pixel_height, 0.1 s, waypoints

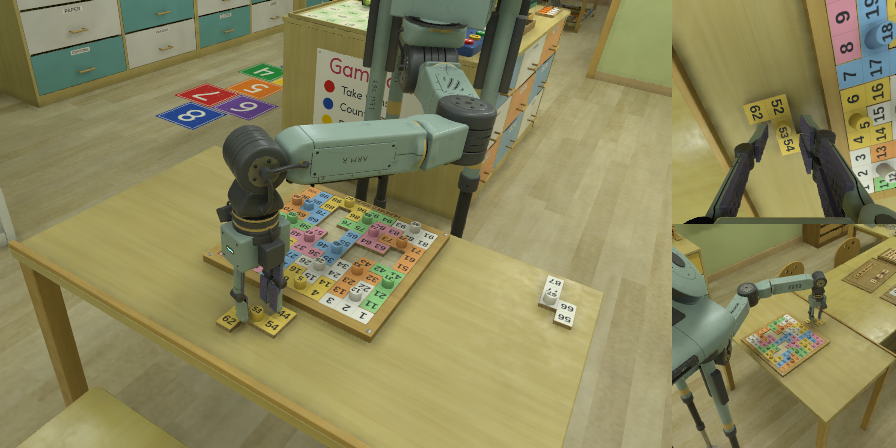R -77 564 605, 0 100 0, 74 0 67, 40. Base. Camera 603, 4 56 83, 100 -8 0

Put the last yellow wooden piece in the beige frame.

R256306030500500500473 B500500500
